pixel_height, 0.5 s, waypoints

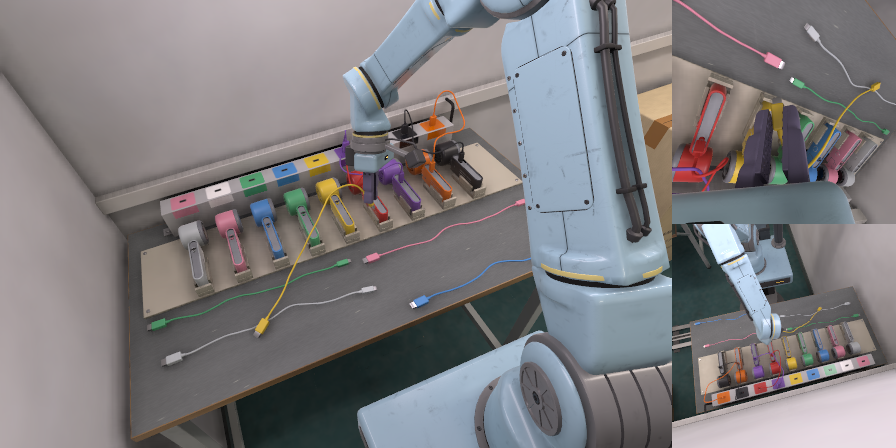R 27 495 524, -4 92 -39, -41 -37 -83, 11. Base. Camera 640, -6 73 68, 100 8 0

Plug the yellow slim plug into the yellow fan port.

R357171155527557530489 B500500500
